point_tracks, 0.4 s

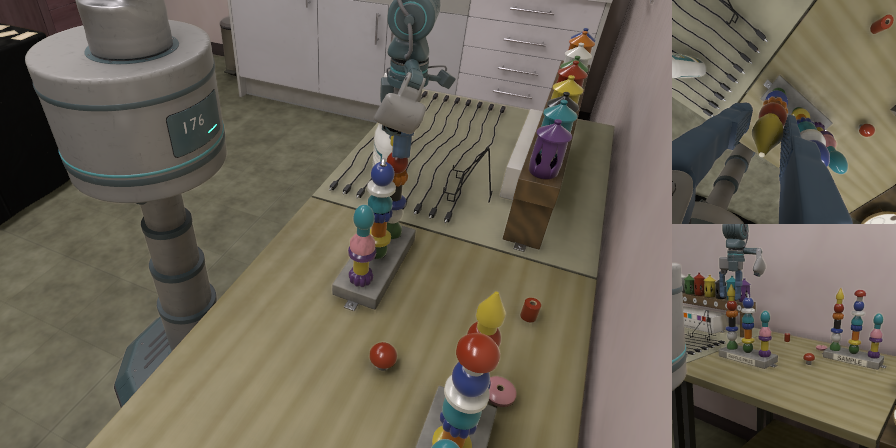R 122 -139 952, 0 78 62, -3 62 -78, 40. Base. Camera 731, 0 -78 -62
0: (406.0, 88.0, 0.877)
1: (399.0, 140.7, 0.975)
2: (401.3, 157.1, 0.928)
base: (0.000, 0.000, 0.000)

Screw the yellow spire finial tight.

0: (411.7, 88.1, 0.878)
1: (396.4, 141.6, 0.973)
2: (414.6, 156.1, 0.932)
